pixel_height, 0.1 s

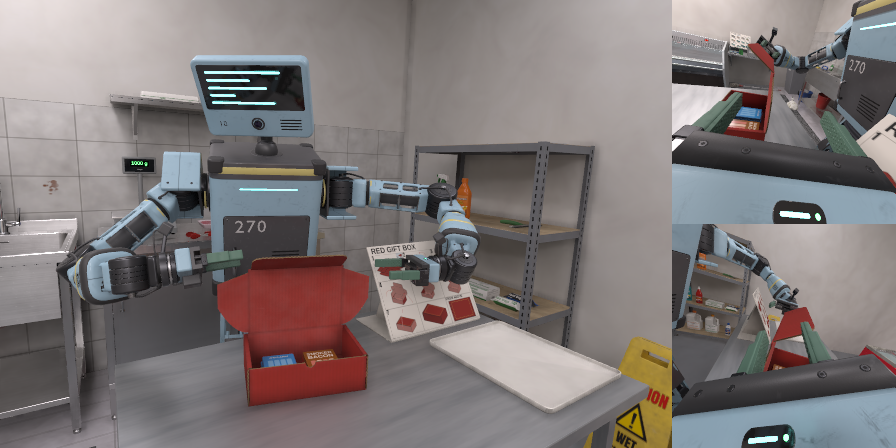R -214 216 822, 91 -8 40, 31 -49 -81, 46. L 137 264 953, -98 0 -19, -19 2 98, 110. Base. Camera 480, 0 16 99, 100 -3 0

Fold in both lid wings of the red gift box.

R235256261528500517509 L381268215500500500500 B500500500
